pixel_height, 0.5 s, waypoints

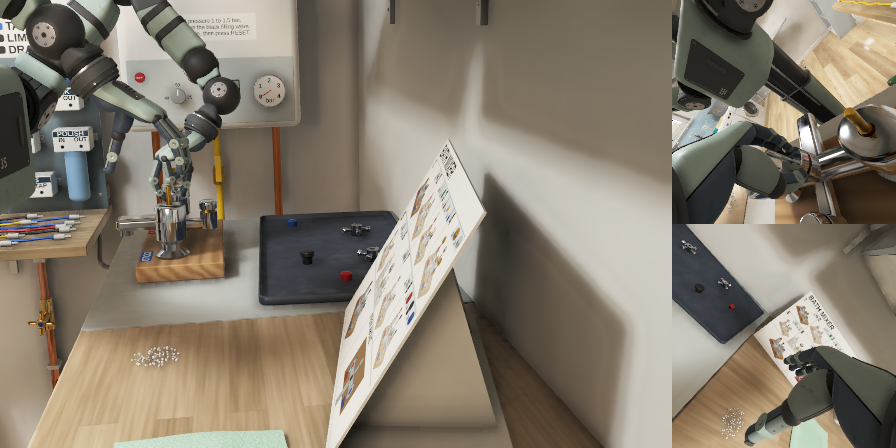R -257 185 1002, 0 100 0, 100 0 0, 81, tips 13 -10 103, 18 89 104, 3 90 105, -11 90 102. L -309 305 1384, -2 100 -7, 83 6 56, 27, tips 17 -21 104, 19 -62 105, 5 -59 105, -8 -35 48. Base. Camera 433, -1 26 97, 100 2 0

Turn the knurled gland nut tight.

R145164249500500500500 L172190128500500500503t497502500i500499500m500498501r500501500 B500500500
